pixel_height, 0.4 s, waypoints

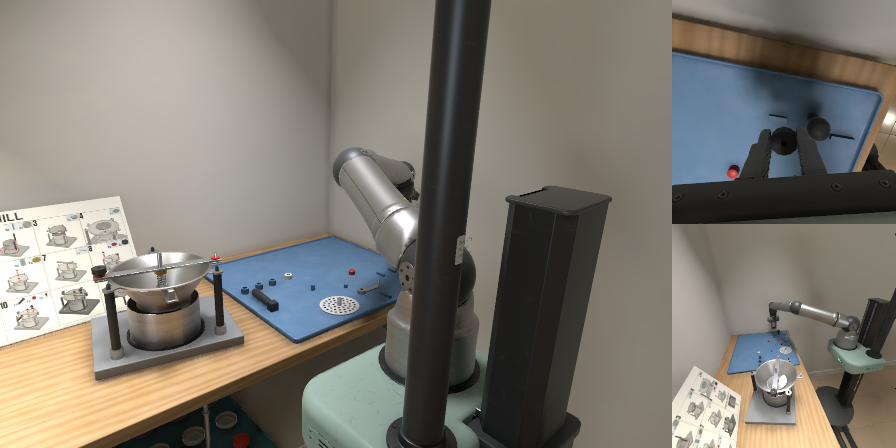R 201 471 1328, 0 100 0, 83 0 -55, 26. Base. Camera 567, 1 29 96, 100 -2 0

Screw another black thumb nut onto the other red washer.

R381243114499446500474 B500500500
